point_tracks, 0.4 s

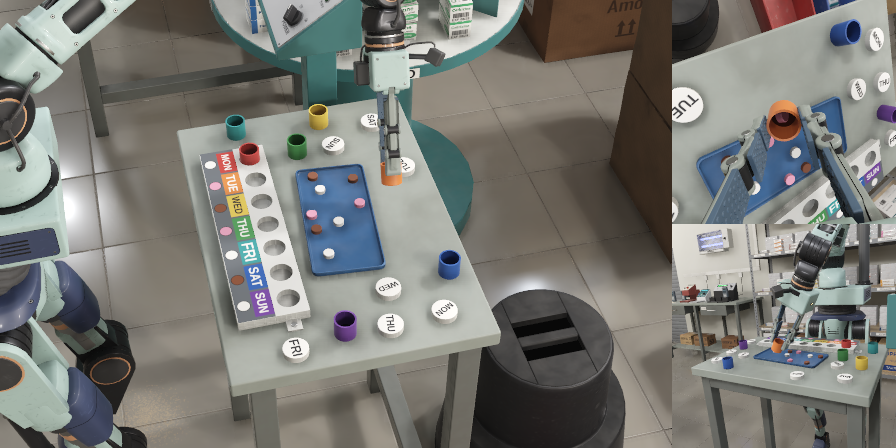R 90 -107 1849, 6 96 28, 14 27 -95, 33. Camera 1329, -1 -71 -71
0: (385.8, 86.1, 1.815)
1: (386.4, 154.8, 1.875)
2: (392.3, 161.8, 1.824)

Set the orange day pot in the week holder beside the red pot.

0: (368.9, 83.6, 1.822)
1: (370.1, 152.9, 1.877)
2: (375.0, 158.7, 1.831)
